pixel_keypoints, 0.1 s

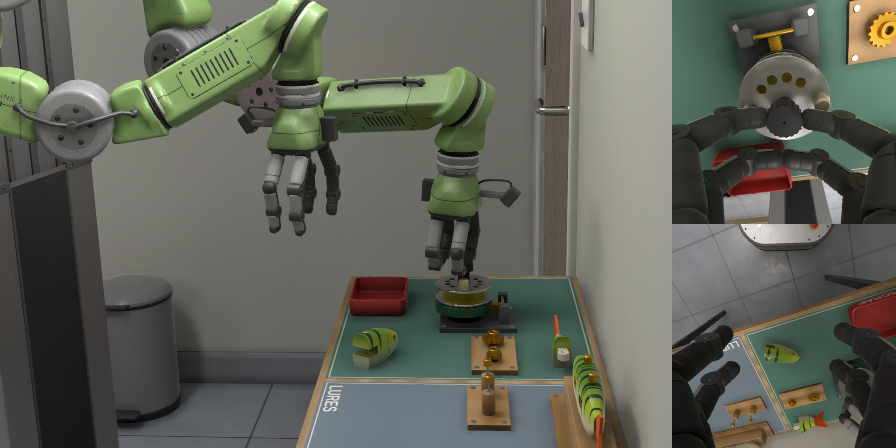R -44 -14 1493, 4 96 27, 40 -26 88, 85, tips 18 -51 147, 18 51 147, -18 51 147, -18 -51 147. L 168 69 1603, -3 96 29, -32 27 -91, 22, tips 18 19 130, 18 -19 130, -18 -7 127, -18 6 127. Base. Camera 1359, -4 -96 -27

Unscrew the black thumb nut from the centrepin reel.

R463354500449499499484468501t500499500i500500500m500500500r500500500 L618451499612578496614563500t500502500i500500500m500498500r500502500 B500500500
